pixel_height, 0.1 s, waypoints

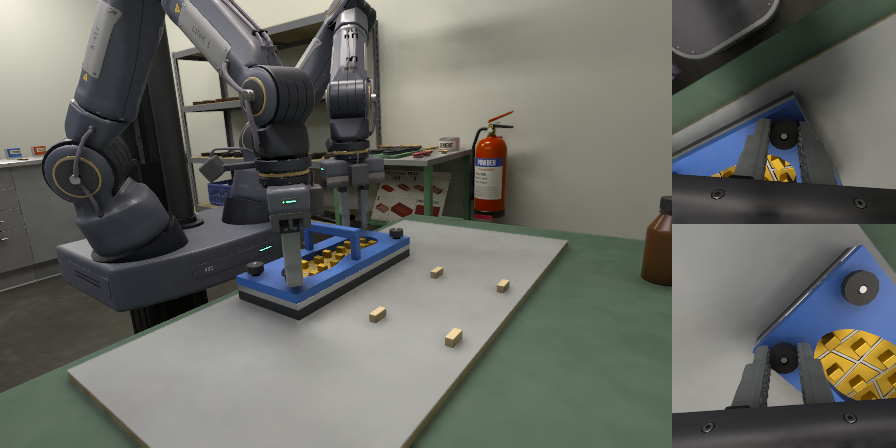R -68 197 512, 0 100 0, -18 0 98, 23. L 23 198 759, 0 100 0, 96 0 30, 23. Base. Camera 266, -2 25 97, 100 6 0

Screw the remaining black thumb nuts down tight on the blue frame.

R292271068500497500510 L354221067500498500510 B500500500
